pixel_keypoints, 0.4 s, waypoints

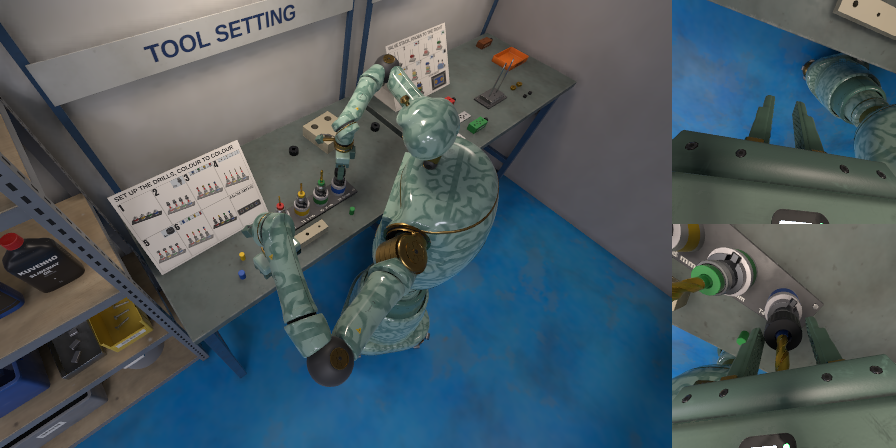R 16 -202 1269, -7 55 83, 0 -83 55, 52. L -148 130 898, -7 56 83, 71 -55 43, 24. Base. Camera 1069, 7 -55 -83

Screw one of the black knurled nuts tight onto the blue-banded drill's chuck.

R506384500504423509503414492 L441538500 B500500499
